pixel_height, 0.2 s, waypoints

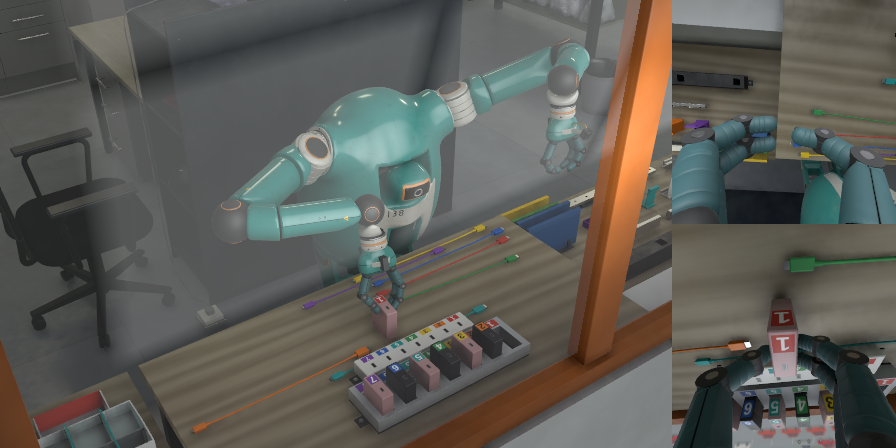R 67 1159 1393, 13 96 -25, 89 0 45, 22, tips 0 -20 144, 12 19 146, -12 19 146. L 525 988 1686, 8 99 -12, -84 0 -54, 14, tips 0 16 130, 12 -15 131, -12 -15 131. Base. Camera 1233, -2 55 83, 100 4 0

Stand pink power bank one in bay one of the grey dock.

R383299091500500500485t500529485i500476490m500478490 L561171245t500500500i500501500m500501500
